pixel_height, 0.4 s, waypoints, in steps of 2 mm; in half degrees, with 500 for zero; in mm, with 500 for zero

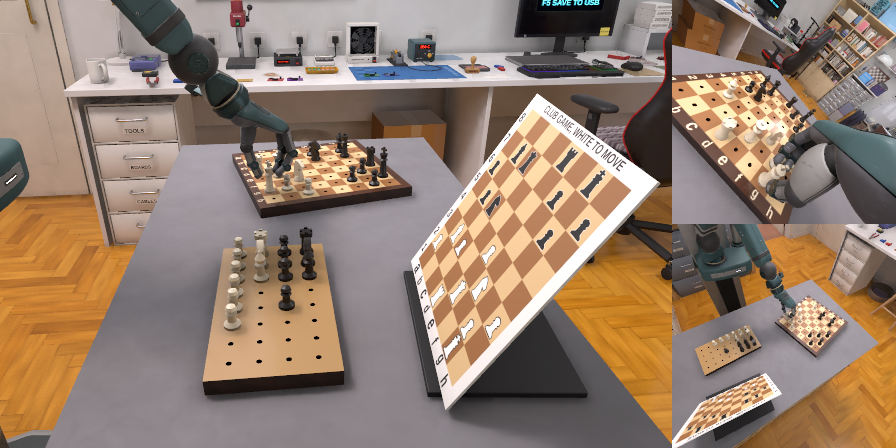R -125 359 908, 0 100 0, 91 0 42, 22, tips 15 29 124, 24 65 125, 6 65 125. Camera 1274, 0 46 89, 100 0 0

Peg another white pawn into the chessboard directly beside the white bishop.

R267161464500500500499t500500500i500500500m500499500
